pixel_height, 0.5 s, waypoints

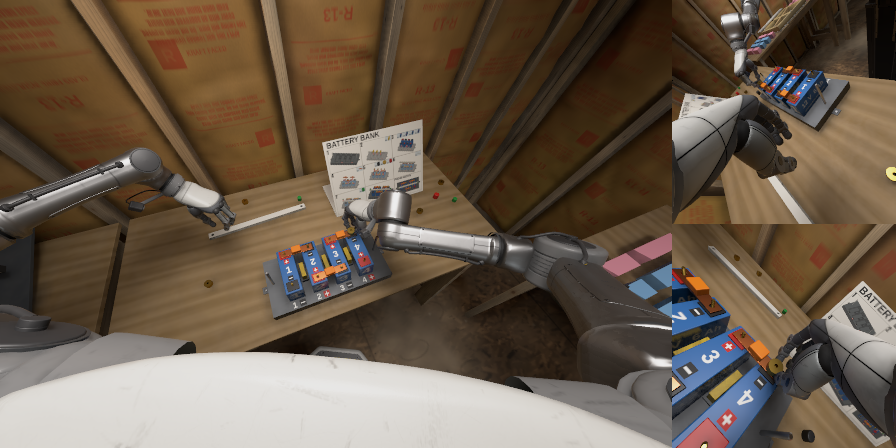R 62 633 419, 0 100 -1, -61 1 79, 2, tips 17 41 132, 27 70 135, 6 49 127, -11 47 60. L -360 566 392, 0 100 0, -100 0 6, 28, tips 15 -28 135, 26 -73 135, 6 -72 135, -11 -43 71. Base. Head 5 55. Camera 761, 0 82 57, 100 0 0

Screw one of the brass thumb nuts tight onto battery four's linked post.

R352228126501625499498t499502500i497493499m501509505r500500500 L218223193500500500501t500500499m500500500r500500500 B500500500 E501500
